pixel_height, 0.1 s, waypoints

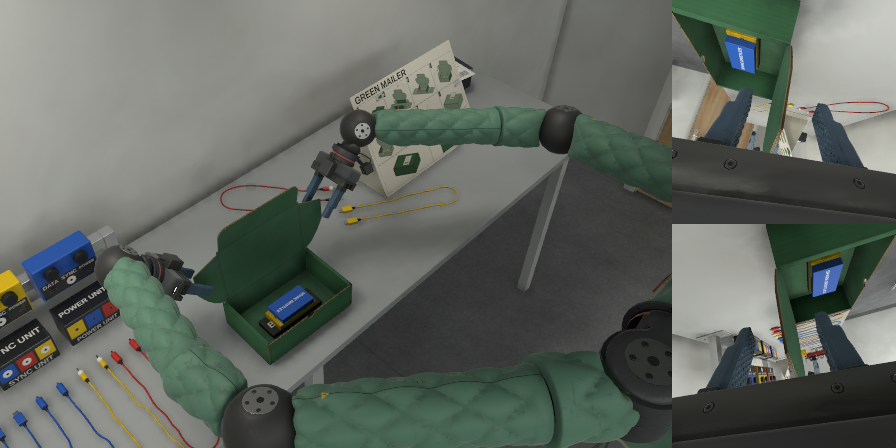R -50 1113 1169, -47 72 -51, 68 -7 -73, 60. L -302 1113 934, 54 72 44, -68 6 73, 60. Base. Camera 1296, 0 71 71, 100 0 0

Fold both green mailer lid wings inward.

R315205184500500500454 L196281182500500500460 B500499500
